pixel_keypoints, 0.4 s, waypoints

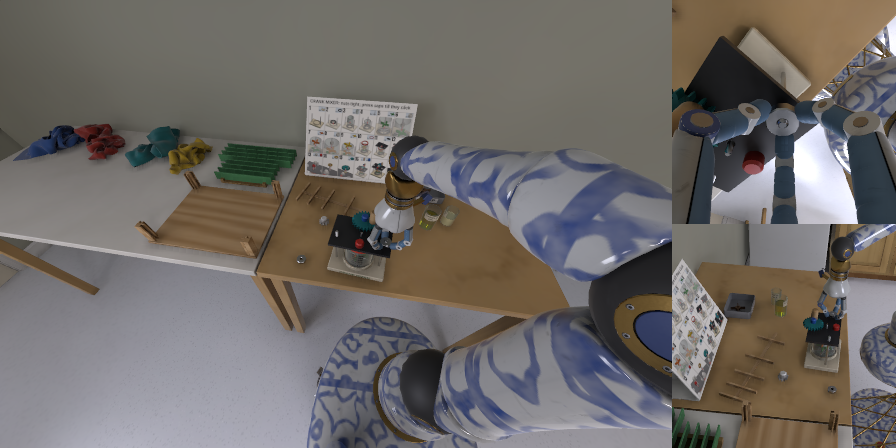R 130 46 582, 0 63 77, -2 77 -63, 23, tips 0 -21 146, 16 10 146, -17 10 146. Base. Camera 624, 0 -63 -77

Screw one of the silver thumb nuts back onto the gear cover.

R558479499550519491549532508t500514494i487491492m514490492 B500500500
